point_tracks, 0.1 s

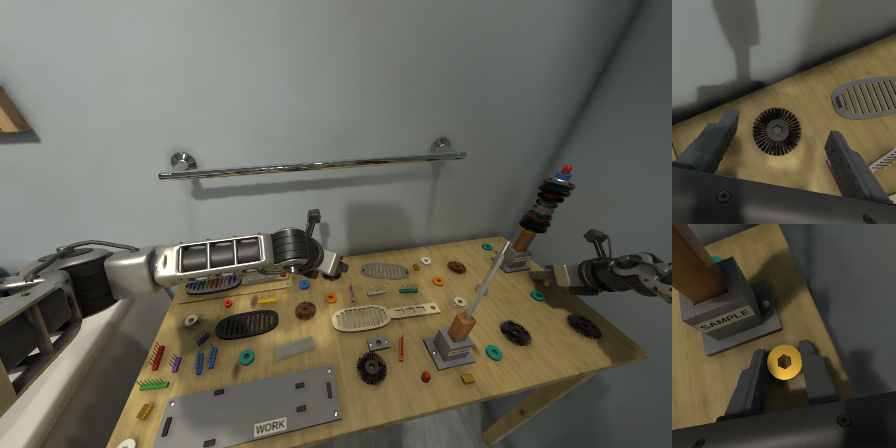R 550 136 621, -3 22 97, 100 -3 4, 29. L -18 98 598, 30 26 92, 89 27 -37, 81. Base. Camera 1246, 0 -82 -58
0: (589.9, 273.4, 0.504)
1: (531.7, 274.1, 0.620)
2: (549.4, 273.5, 0.622)
10: (309.3, 254.6, 0.488)
11: (345.8, 267.8, 0.580)
12: (311.4, 254.8, 0.617)
base: (0.000, 0.000, 0.000)

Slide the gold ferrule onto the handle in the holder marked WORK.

0: (590.5, 272.8, 0.503)
1: (532.8, 273.6, 0.619)
2: (549.1, 273.0, 0.621)
10: (309.5, 254.6, 0.488)
11: (345.9, 267.8, 0.580)
12: (311.5, 254.9, 0.617)
